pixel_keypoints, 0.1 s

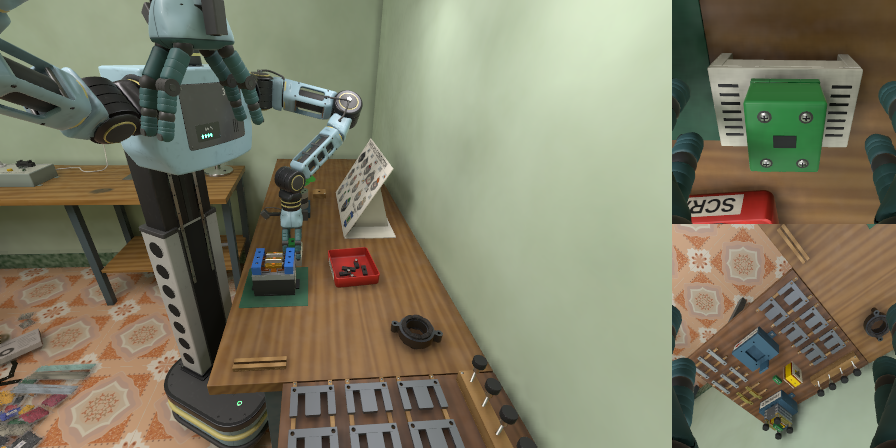R -164 -135 395, -3 88 48, 58 -38 72, 112, tips 19 -66 131, 19 66 131, -19 66 132, -19 -66 131. L -137 68 983, -3 88 48, -8 -48 88, 106, tips 18 61 131, 19 -61 131, -19 -60 131, -19 61 131. Base. Camera 582, 3 -88 -48

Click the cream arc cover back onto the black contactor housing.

R353173501t500500500r500501500 L455487509457522503455552512t500500500i500500500m500500500r500499500 B500500500
